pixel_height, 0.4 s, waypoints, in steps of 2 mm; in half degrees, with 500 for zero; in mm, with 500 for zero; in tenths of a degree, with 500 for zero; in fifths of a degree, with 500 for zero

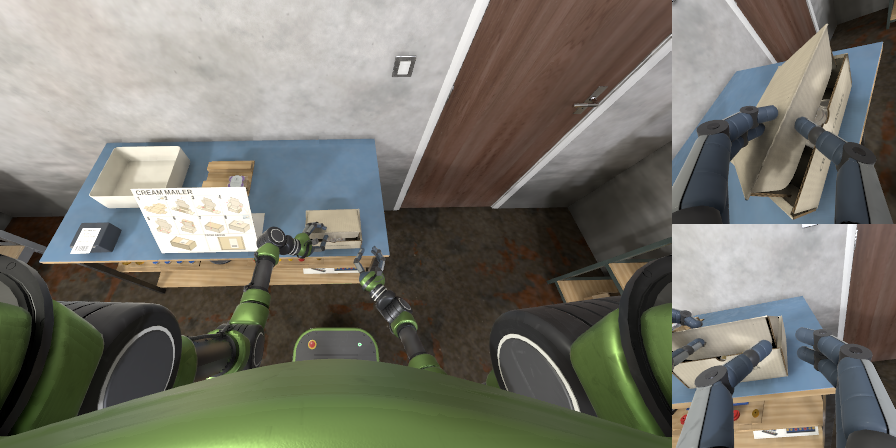R 123 877 348, -4 12 99, 100 8 3, 26, tips 0 -22 145, 12 21 147, -12 22 146. L -49 882 431, 62 42 66, 37 59 -72, 24, tips 0 20 143, 12 -15 143, -12 -28 146. Base. Head 0 62. Camera 1806, 0 88 47, 100 0 0

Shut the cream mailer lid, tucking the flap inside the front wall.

R367251464500500500501t500500501i500500500m500500500 L323232459500500500506t500504502i500493503m500504500 B500500500
